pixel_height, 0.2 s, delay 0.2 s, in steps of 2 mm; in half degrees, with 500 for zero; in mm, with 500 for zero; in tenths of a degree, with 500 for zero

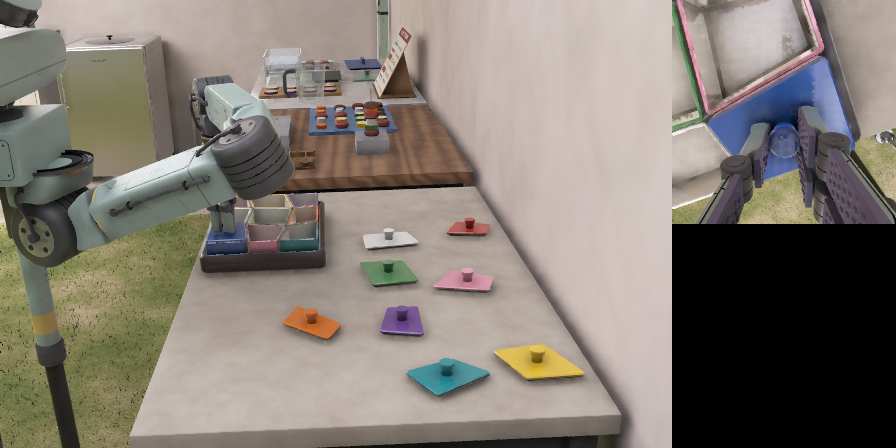R -232 503 1391, 0 100 0, -36 0 -93, 20. Base. Camera 1409, -1 35 94, 100 4 0

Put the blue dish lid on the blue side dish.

R225220452500500500516 B500500500
